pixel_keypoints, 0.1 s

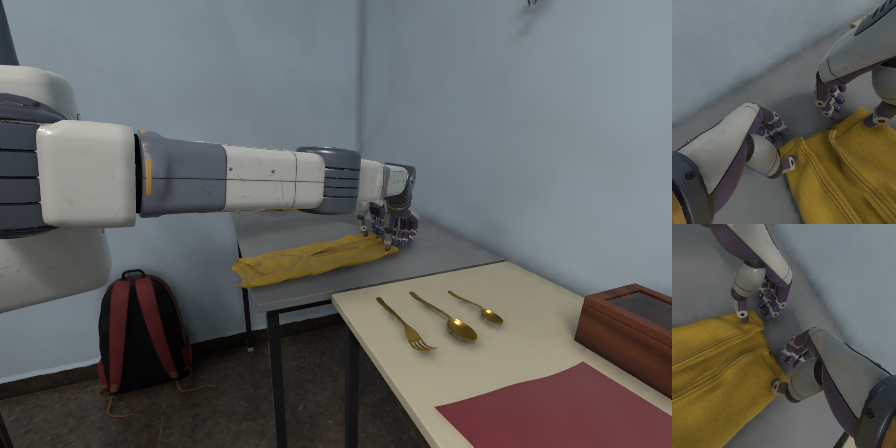R 151 53 935, -13 94 32, 48 -22 85, 31, tips 15 24 124, 21 70 125, 4 70 126, -13 71 122, -28 73 109. L 112 23 1035, 5 99 12, -92 10 -38, 31, tips 15 -24 124, 21 -70 125, 4 -70 126, -12 -71 122, -28 -73 109. Camera 1142, 0 -95 -31

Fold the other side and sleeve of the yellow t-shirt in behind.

R562468502549534499557526506t500500500i500500500m500500500r500501500l500500500 L534453502527514500544511503t500500500i500500500m500500499r500500500l500500500
